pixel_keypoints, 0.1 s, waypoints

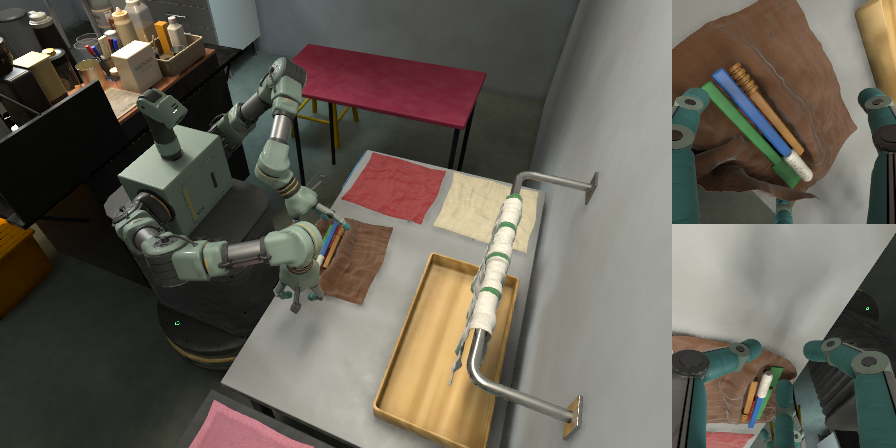R -88 161 1076, -6 51 86, -84 -49 24, 44, tips 0 -32 145, 25 15 145, -25 14 145. L -32 20 1235, 57 71 41, 71 -18 -68, 142, tips 0 82 147, 71 -41 147, -71 -41 147. Base. Camera 1769, -4 -68 -73

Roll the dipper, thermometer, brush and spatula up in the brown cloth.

R470555506481592511456573505t500501501i502501502m498501502 L462463500t500500500i500500500m500500500 B500500500
